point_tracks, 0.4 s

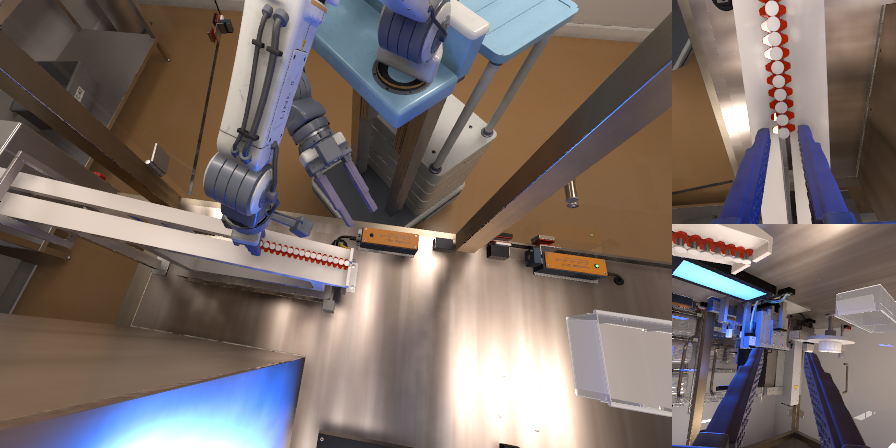R 42 -21 538, 52 85 9, 83 -53 19, 39. L -150 35 581, -15 35 92, -15 92 -37, 26. Camera 785, -3 -38 -92
0: (323.5, 152.8, 0.526)
1: (345.0, 220.2, 0.532)
2: (372.0, 202.9, 0.543)
10: (250.6, 218.4, 0.470)
11: (254.1, 252.4, 0.572)
12: (260.0, 230.1, 0.590)

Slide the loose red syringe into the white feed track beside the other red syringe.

10: (249.6, 215.4, 0.456)
11: (252.9, 252.1, 0.557)
12: (260.0, 226.7, 0.576)
